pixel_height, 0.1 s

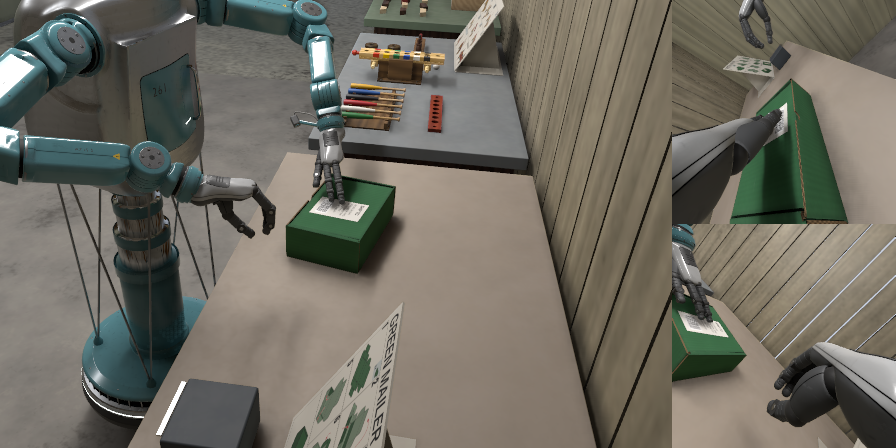R -127 605 947, 42 91 3, 90 -42 6, 16, tips 15 31 124, 21 62 125, 4 62 125. L 17 705 1287, 18 98 -4, -7 5 100, 29, tips 55 -104 74, 27 -143 97, 5 -153 103. Base. Camera 777, 1 53 85, 100 -3 0

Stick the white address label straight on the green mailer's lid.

R256227171500500500499t500501500i500500500m500500500 L326185074500500500501t501500500i500499500m499500500 B500500500
